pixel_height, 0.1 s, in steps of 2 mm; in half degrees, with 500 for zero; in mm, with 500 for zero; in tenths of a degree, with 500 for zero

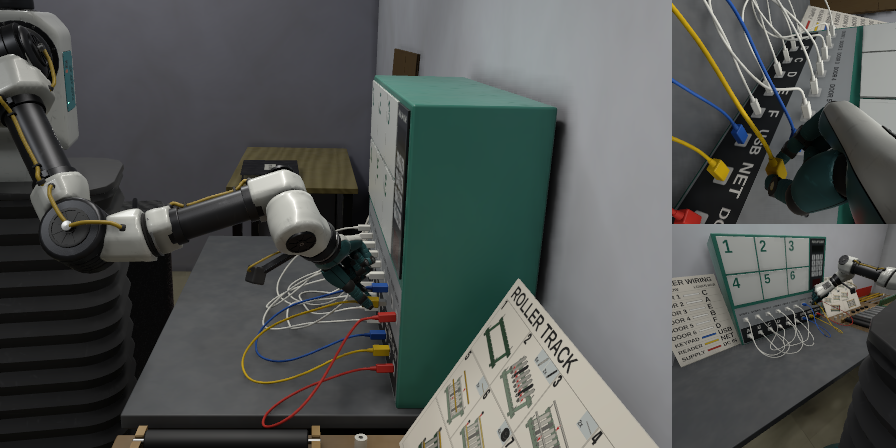R 59 427 1015, 65 76 2, -4 0 100, 4, tips 17 34 124, 15 61 126, 7 45 63, -10 43 56, -22 42 51. Base. Camera 1386, 1 28 96, 100 -2 0

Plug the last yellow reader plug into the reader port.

R366297480500498500496t501510497i502490497m500500500r500500500l500500500 B500500500
